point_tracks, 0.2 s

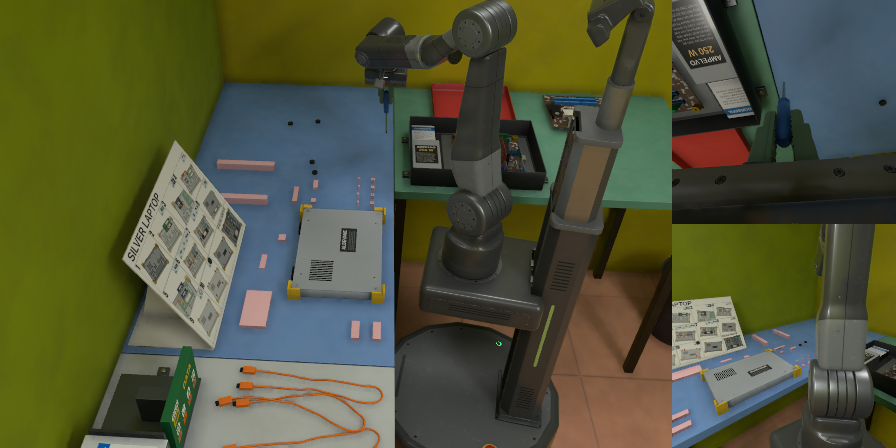R 140 -349 1885, 6 54 84, -99 -10 14, 13. Base. Camera 1151, 0 -76 -65
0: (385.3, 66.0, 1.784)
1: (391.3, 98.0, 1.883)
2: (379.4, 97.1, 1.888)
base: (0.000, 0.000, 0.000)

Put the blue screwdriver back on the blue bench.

0: (385.9, 59.9, 1.821)
1: (390.7, 88.7, 1.925)
2: (382.2, 87.9, 1.929)
